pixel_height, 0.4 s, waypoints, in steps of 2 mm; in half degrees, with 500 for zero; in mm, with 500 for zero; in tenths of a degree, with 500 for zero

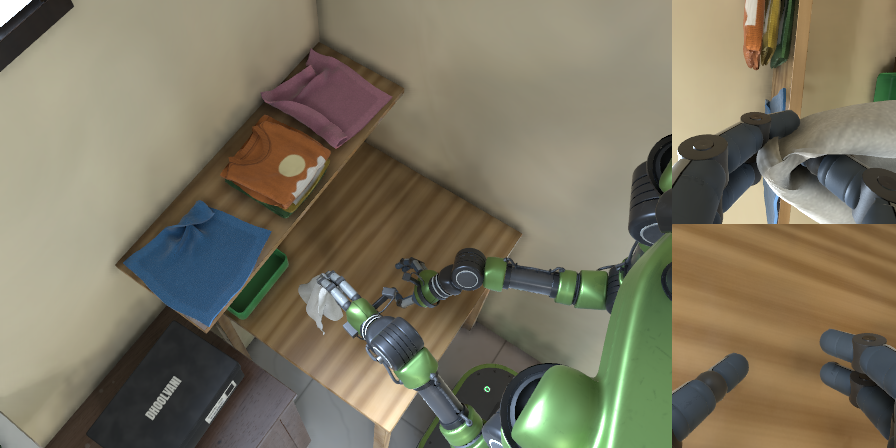R 94 1625 636, -55 68 48, 37 -32 87, 45, tips 0 -31 145, 12 31 146, -12 30 147. L -71 1323 518, -63 13 76, 11 99 -8, 0, tips 0 8 144, 12 1 146, -12 -2 146. Base. Camera 2493, -4 90 44, 100 4 0

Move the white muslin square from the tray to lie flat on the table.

R381283469512522544501t500500500i500500500m500500500 L326279585500500500500t500470480i500523485m500523486 B500500500
